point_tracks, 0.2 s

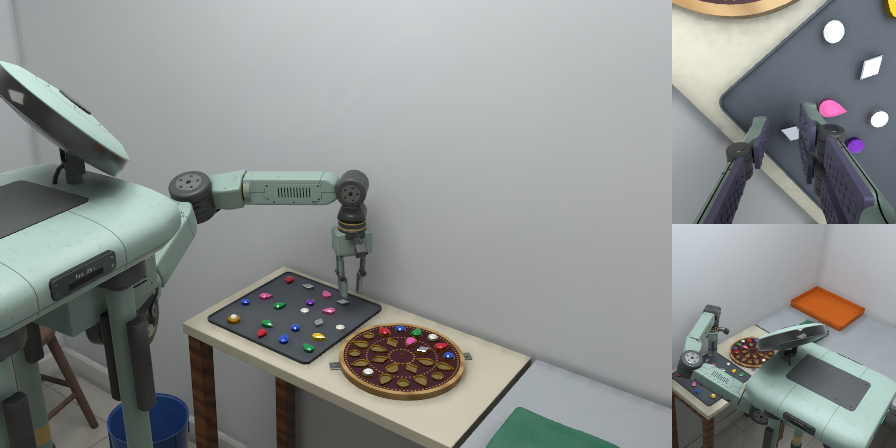R 36 146 1757, -1 92 40, -97 10 -23, 27. Base. Camera 913, 2 -91 -41
0: (350.9, 238.7, 1.708)
1: (359.9, 283.9, 1.762)
2: (340.5, 286.2, 1.751)
base: (0.000, 0.000, 0.000)

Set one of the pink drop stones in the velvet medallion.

0: (335.9, 233.3, 1.743)
1: (344.5, 277.9, 1.797)
2: (325.3, 279.8, 1.787)
